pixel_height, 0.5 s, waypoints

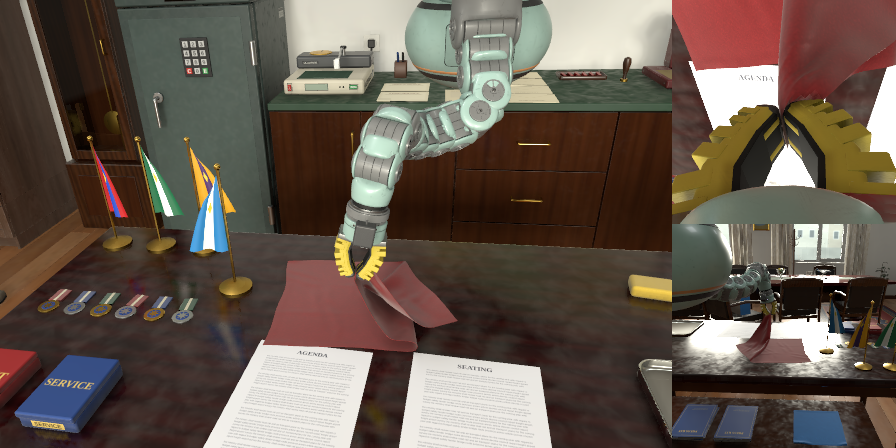R 12 476 763, -20 98 -4, 98 20 -10, 2. Camera 631, -2 45 89, 100 5 0

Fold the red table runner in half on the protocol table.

R306296103499499518502
